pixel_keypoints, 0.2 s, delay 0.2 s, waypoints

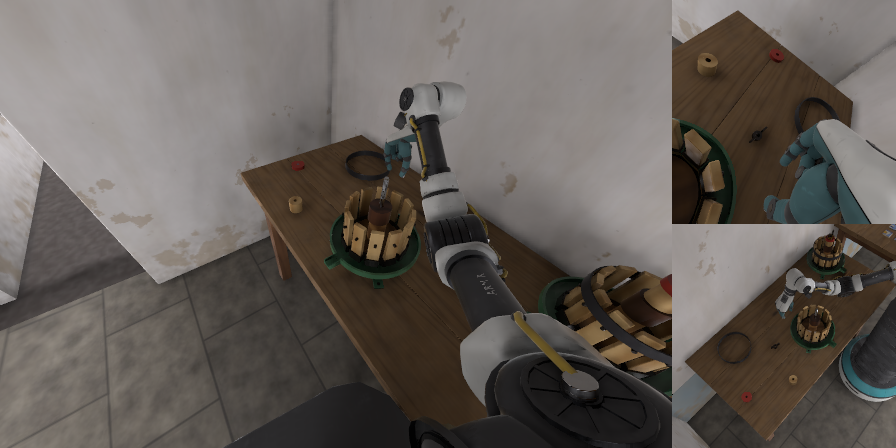R 173 -159 738, 3 79 61, -52 -51 69, 23, tips 15 20 124, 15 73 126, 6 43 73, -10 42 64, -22 40 58. Base. Head -26 43. Camera 632, 2 -69 -72

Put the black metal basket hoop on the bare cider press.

R551341527557409498547403515t500500500i500499500m500500501r500499501l500499502 B500500501 E500500
